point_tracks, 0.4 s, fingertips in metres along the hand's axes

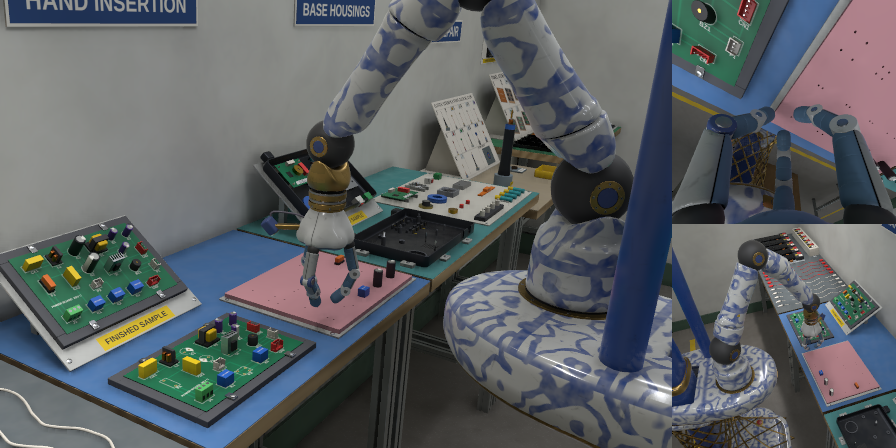R -23 115 1116, -6 95 30, 47 -24 85, 26, tips 0 -21 146, 19 11 146, -18 10 146. Base. Camera 510, 5 -95 -31
0: (325.1, 223.8, 1.080)
1: (314.4, 297.7, 1.097)
2: (327.9, 288.4, 1.136)
3 thumb: (0.000, -0.021, 0.146)
4 index: (0.019, 0.011, 0.146)
5 middle: (-0.018, 0.010, 0.146)
base: (0.000, 0.000, 0.000)

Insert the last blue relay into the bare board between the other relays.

0: (360.6, 210.8, 1.174)
1: (345.9, 277.2, 1.198)
2: (366.4, 272.6, 1.224)
5 middle: (-0.019, 0.010, 0.146)
